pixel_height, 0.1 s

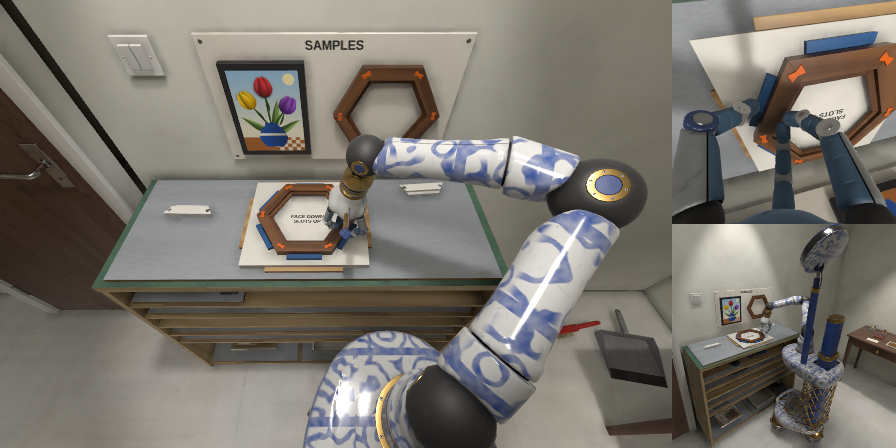R 7 574 456, -19 97 15, -79 -24 57, 21, tips 0 -40 147, 7 4 146, -8 3 145. Base. Head 0 52. Camera 662, 0 78 62, 100 0 0

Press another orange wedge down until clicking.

R332233086501534503499t500500500i498499499m502500500 B500500500 E499500
